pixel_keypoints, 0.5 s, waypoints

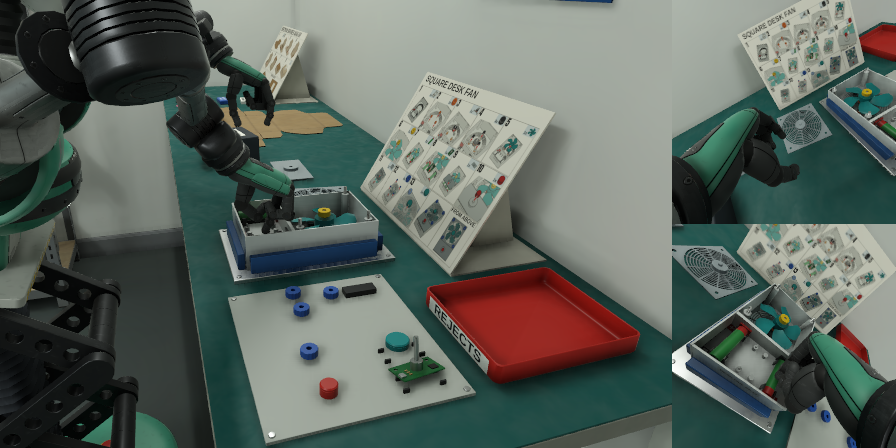R -112 8 870, -2 91 42, 91 -16 38, 0, tips 21 44 80, 18 42 122, 6 43 74, -10 40 66, -22 38 60. L -176 -221 1109, 4 99 14, -98 7 -20, 29, tips 15 -16 125, 15 -77 125, 6 -44 74, -10 -40 66, -21 -39 60. Base. Camera 433, 2 -91 -42

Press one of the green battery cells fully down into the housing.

R429391492425497491436494491t500499500i498513504m500500500r500500501l500500500 L413257500404344499430343500t500500500i500501500m500500500r500500500l501500500 B500500500
